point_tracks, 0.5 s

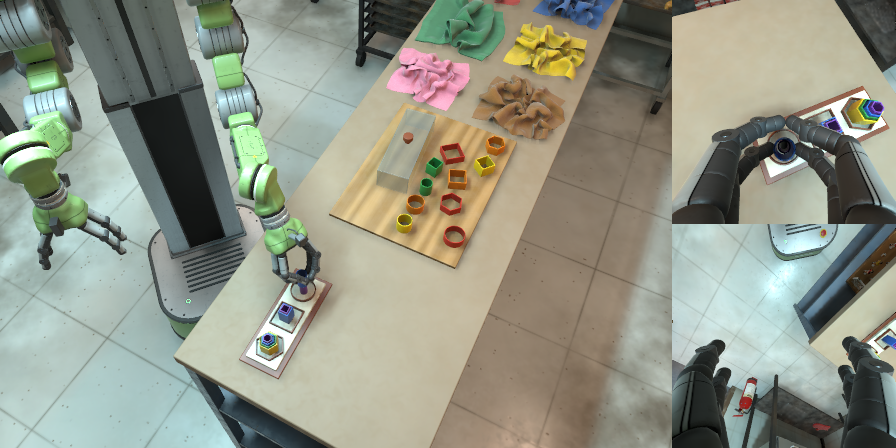R -509 52 1156, 6 66 75, 98 -20 10, 126, tips 18 -74 147, 18 74 147, -18 74 147, -18 -74 147. L -71 119 1307, 36 82 44, -77 53 -36, 0, tips 18 9 143, 18 -6 143, -18 -18 146, -18 19 146. Base. Camera 1237, -2 -58 -82
0: (58.0, 208.7, 1.066)
1: (46.1, 256.3, 1.149)
2: (119.6, 241.6, 1.163)
3: (0.018, -0.074, 0.147)
4: (0.018, 0.074, 0.147)
5: (-0.018, 0.074, 0.147)
6: (-0.018, -0.074, 0.147)
10: (282.6, 232.4, 1.255)
11: (300.3, 277.7, 1.303)
12: (307.2, 272.8, 1.310)
13: (0.018, 0.009, 0.143)
14: (0.018, -0.006, 0.143)
15: (-0.018, -0.018, 0.146)
16: (-0.018, 0.019, 0.146)
base: (0.000, 0.000, 0.000)

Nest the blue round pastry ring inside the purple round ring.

0: (58.0, 208.6, 1.066)
1: (46.1, 256.2, 1.149)
2: (119.6, 241.6, 1.163)
10: (283.8, 241.2, 1.284)
11: (301.1, 285.4, 1.332)
12: (307.9, 280.6, 1.339)
14: (0.018, -0.007, 0.142)
15: (-0.018, -0.006, 0.142)
16: (-0.018, 0.006, 0.142)
